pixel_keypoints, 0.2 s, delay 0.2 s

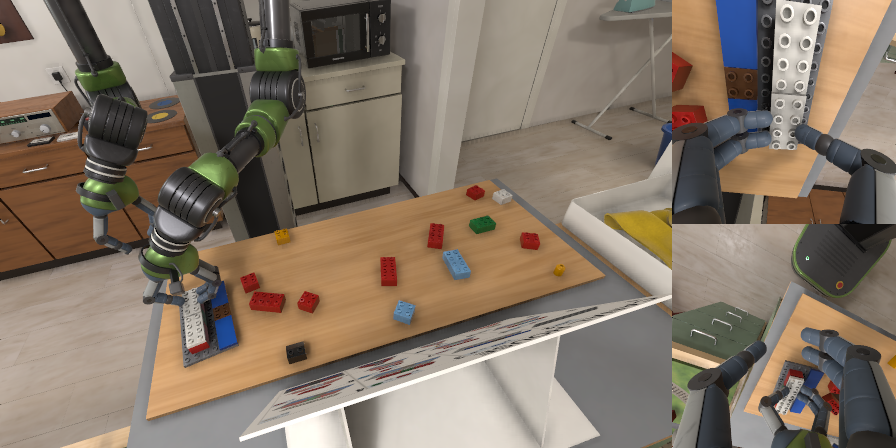R -402 32 675, 9 76 65, 69 -51 51, 37, tips 0 -28 146, 12 26 146, -12 27 147. L -281 151 644, 5 77 63, -92 29 -28, 21, tips 0 19 129, 12 -19 130, -12 -19 131. Camera 547, -9 -76 -64

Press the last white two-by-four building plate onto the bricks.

R273450500t500500500i500500500m500500500 L328547482341618487366604487t500499501i500502500m500503500
